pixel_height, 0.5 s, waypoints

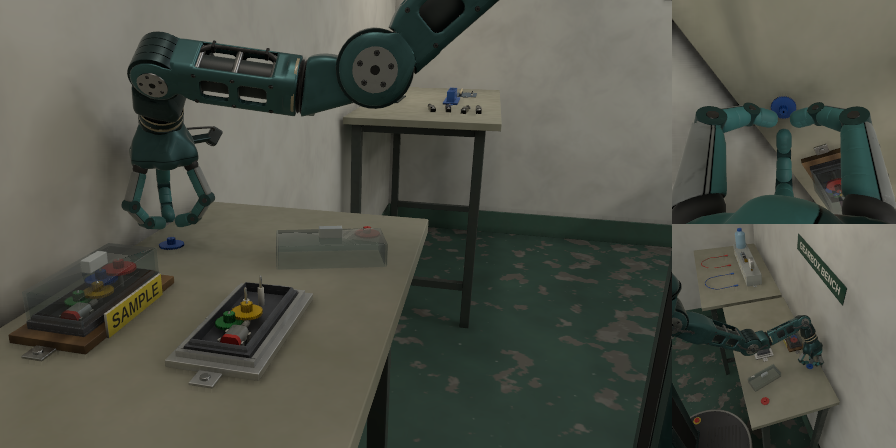R -241 284 832, 0 100 0, 35 0 -94, 17, tips 0 -17 137, 14 8 137, -14 8 136. Base. Camera 315, 0 32 95, 100 -1 0

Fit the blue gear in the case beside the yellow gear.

R171241006500500501501t500500499i500500500m500500499 B500500500
